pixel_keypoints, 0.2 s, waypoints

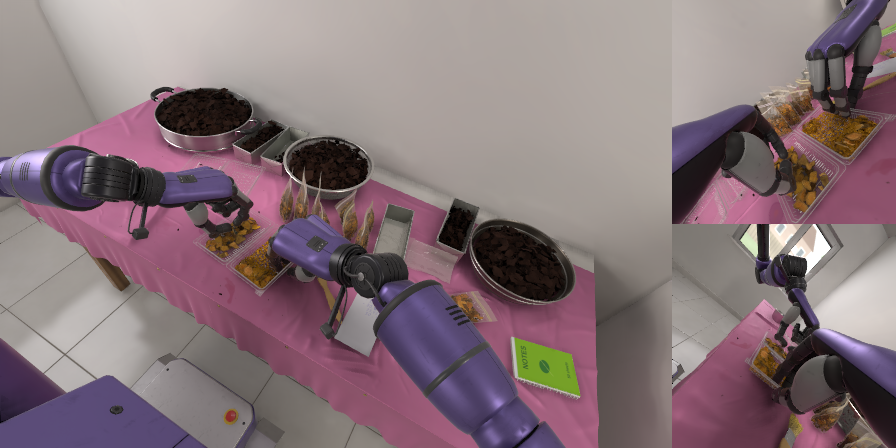R -132 115 881, -30 36 88, -72 -70 4, 7, tips 26 64 218, 41 98 220, 11 97 219, -17 71 116, -37 69 104. L -299 6 952, 15 56 81, -80 56 -23, 0, tips 29 -67 195, 32 -98 198, 11 -76 130, -17 -70 115, -38 -68 104. Camera 779, 10 -66 -74

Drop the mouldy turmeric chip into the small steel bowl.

R459544501453566501448559500t500505499i500496499m500499499r500500495l501500495 L378464500t500500500i500500500m500500500r500499500l500501500
